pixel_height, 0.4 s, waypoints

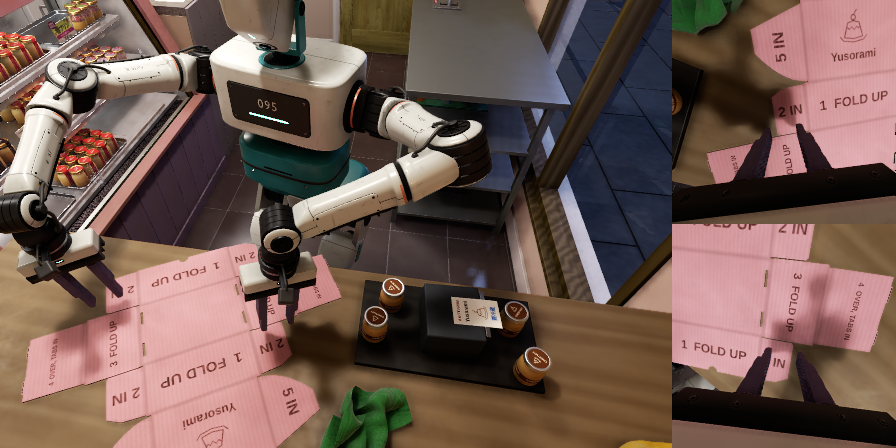R -480 721 469, 11 99 5, -92 12 -36, 44. L -112 721 414, -11 99 -5, -92 -12 -36, 44. Base. Camera 767, 1 73 69, 100 -1 0

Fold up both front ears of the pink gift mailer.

R112302016500500500500 L273325016500500500500 B500500500
